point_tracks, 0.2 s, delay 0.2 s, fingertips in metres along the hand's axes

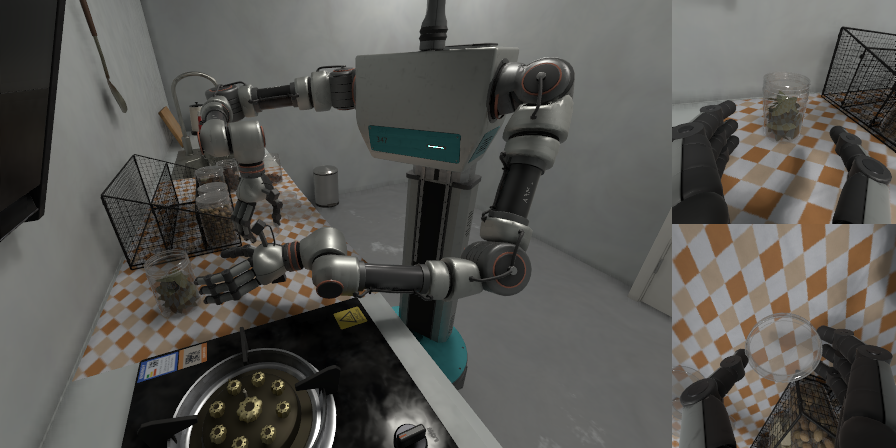R -197 10 824, 4 89 46, -66 37 -66, 81, tips 0 -49 145, 23 45 147, 0 49 147, -23 41 147. L -245 97 648, -98 19 8, -1 -46 89, 108, tips 0 64 145, 23 -62 147, 0 -62 147, -23 -62 147. Base. Camera 463, -4 -89 -46
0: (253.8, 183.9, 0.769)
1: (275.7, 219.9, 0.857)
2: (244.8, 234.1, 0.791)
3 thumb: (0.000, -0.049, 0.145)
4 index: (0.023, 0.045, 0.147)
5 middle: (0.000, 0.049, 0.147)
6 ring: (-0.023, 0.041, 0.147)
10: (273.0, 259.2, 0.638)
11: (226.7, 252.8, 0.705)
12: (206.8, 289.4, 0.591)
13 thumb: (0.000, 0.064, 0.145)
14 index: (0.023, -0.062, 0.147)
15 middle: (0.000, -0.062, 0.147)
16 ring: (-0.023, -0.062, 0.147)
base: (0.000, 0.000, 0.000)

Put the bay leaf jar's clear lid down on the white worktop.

0: (257.5, 204.4, 0.796)
1: (276.5, 238.2, 0.879)
2: (251.2, 251.1, 0.823)
3 thumb: (0.000, -0.018, 0.140)
4 index: (0.023, 0.027, 0.145)
5 middle: (0.000, 0.027, 0.145)
6 ring: (-0.023, 0.027, 0.145)
10: (288.5, 250.9, 0.629)
11: (240.1, 245.0, 0.696)
12: (222.4, 280.6, 0.582)
13 thumb: (0.000, 0.063, 0.145)
14 index: (0.023, -0.061, 0.146)
15 middle: (0.000, -0.061, 0.146)
